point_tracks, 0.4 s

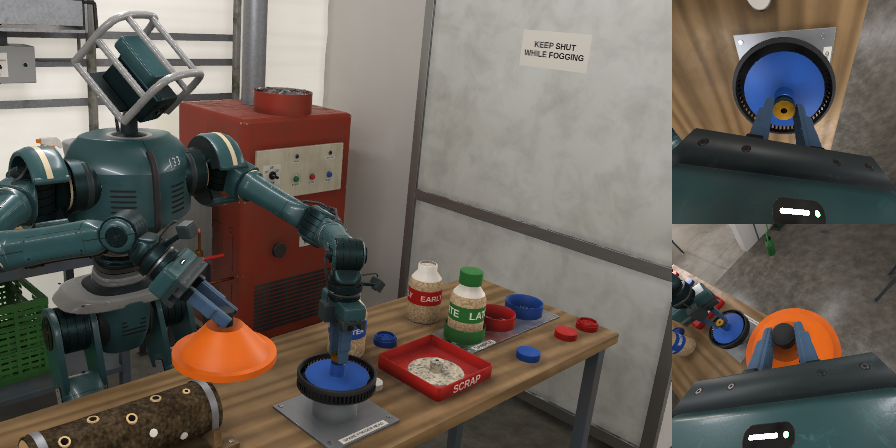R -178 146 1139, 76 64 10, -11 28 -95, 28. L 5 256 1402, -8 96 28, 41 29 -86, 29. Base. Camera 797, 6 -95 -30
0: (166.4, 266.1, 1.128)
1: (228.4, 307.7, 1.162)
2: (220.6, 319.7, 1.117)
10: (342.7, 296.1, 1.368)
11: (342.8, 357.7, 1.381)
12: (332.7, 346.6, 1.423)
base: (0.000, 0.000, 0.000)

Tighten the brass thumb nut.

0: (166.4, 265.7, 1.128)
1: (226.2, 310.7, 1.149)
2: (223.0, 315.7, 1.130)
10: (341.9, 295.8, 1.368)
11: (335.2, 353.8, 1.393)
12: (339.9, 350.1, 1.410)
